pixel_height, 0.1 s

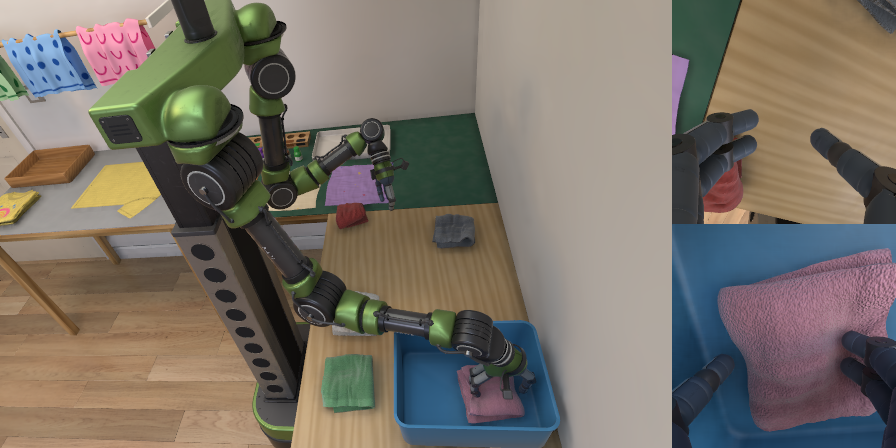R 211 1029 513, 0 100 0, -100 0 10, 85, tips 0 -49 146, 12 53 146, -12 53 146. L 12 952 1143, 2 100 -7, 24 -7 -97, 42, tips 0 30 145, 12 -29 147, -12 -29 147. Base. Camera 1062, -11 66 74, 99 17 0

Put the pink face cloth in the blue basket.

R500387032500500500501t500498500i500498501m500499501 L387200110500500500501t500501500i500499500m500500500 B500500500
